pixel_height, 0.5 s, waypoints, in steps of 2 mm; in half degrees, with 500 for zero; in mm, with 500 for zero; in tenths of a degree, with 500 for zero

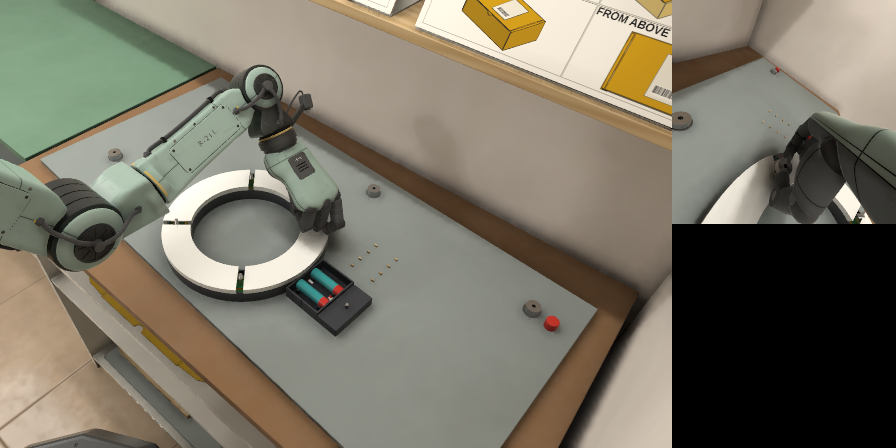R -5 702 674, 1 100 1, 68 1 -73, 9, tips 22 36 129, 24 74 130, 8 54 75, -14 51 68. Base. Camera 1510, 4 72 69, 100 -5 0

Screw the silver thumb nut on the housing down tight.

R313223404498528501491t501507497i501491496m500499501r500500500 B500500499
